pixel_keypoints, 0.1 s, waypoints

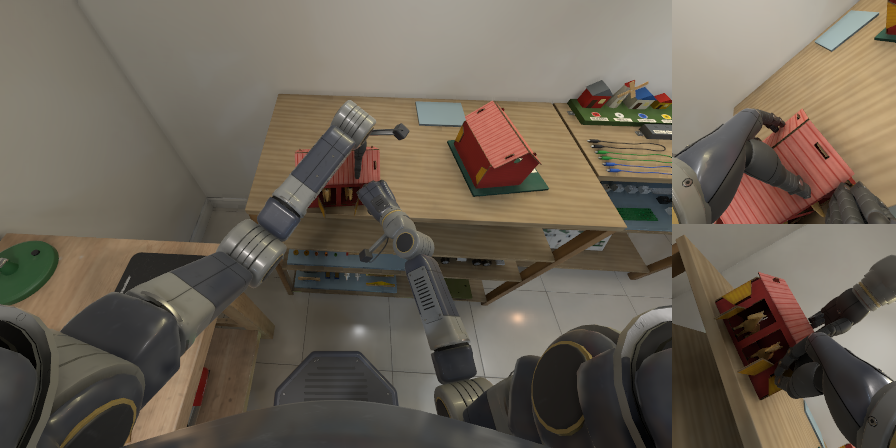R 87 -78 759, 0 -21 98, -58 -79 -17, 0, tips 15 40 124, 21 49 122, 5 35 72, -10 40 66, -21 39 60. L 54 -183 744, 1 50 87, -4 87 -50, 96, tips 21 11 124, 23 -102 125, 6 -101 125, -10 -41 62, -22 -39 57. Base. Head 0 58. Camera 1509, 0 -53 -85

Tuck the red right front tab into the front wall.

R537474486532469488530460488t501504498i499501500m500500500r500500499l500500500 L520355515516428518517387508t494489503i500505501m500505501r500500500l500500500 B500500501 E500500
